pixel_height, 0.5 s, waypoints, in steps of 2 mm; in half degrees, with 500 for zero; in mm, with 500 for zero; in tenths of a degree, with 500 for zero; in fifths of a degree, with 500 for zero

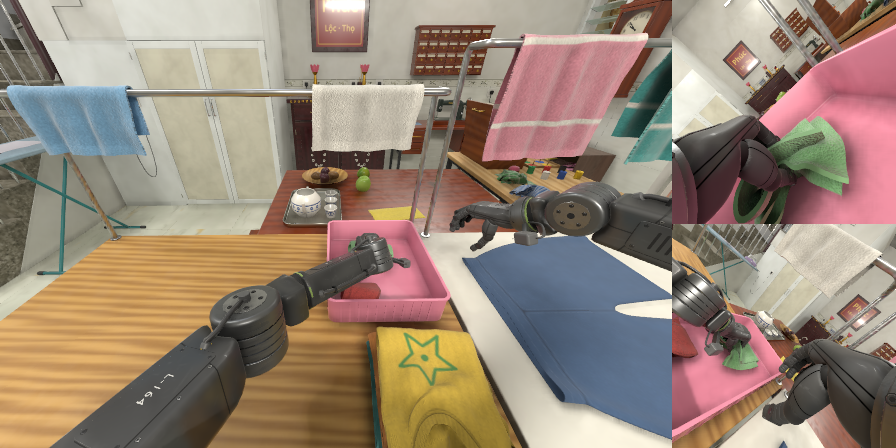R 283 310 442, -14 95 28, -45 -31 84, 45, tips 12 11 105, 18 68 106, 4 68 105, -11 68 102, -23 69 92. L 104 470 577, 1 92 39, -4 39 -92, 8, tips 7 -23 105, 19 -43 106, 2 -45 106, -11 -43 103, -23 -40 91. Base. Head 0 32. Camera 1282, 0 53 85, 100 0 0

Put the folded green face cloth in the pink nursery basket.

R464235486500500500501t500500500r500501500l500500500 L370255405496501500528t505513500i500477500m501478499r501479500l500472501 B500500500 E500500
